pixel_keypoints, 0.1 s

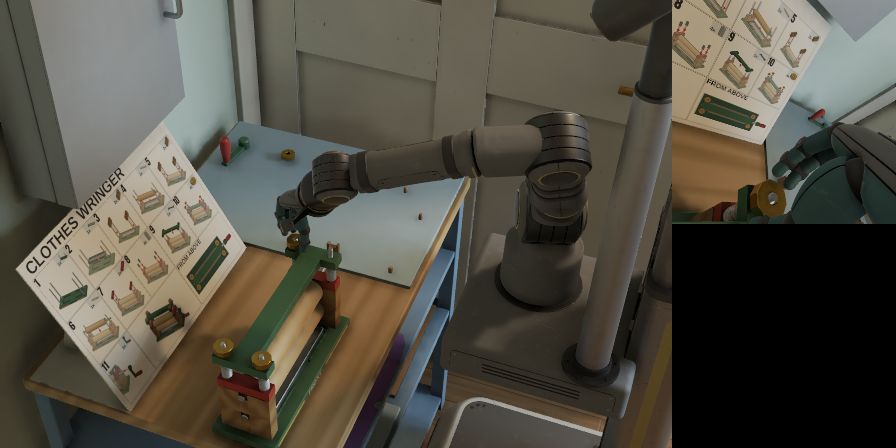R -67 21 1603, 0 76 65, -52 -56 65, 36, tips 12 14 104, 18 63 106, 3 62 105. Base. Camera 1249, -1 -76 -65

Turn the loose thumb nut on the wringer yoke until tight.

R457435500475528506442515494t500501500i500502500m500502500 B500500500
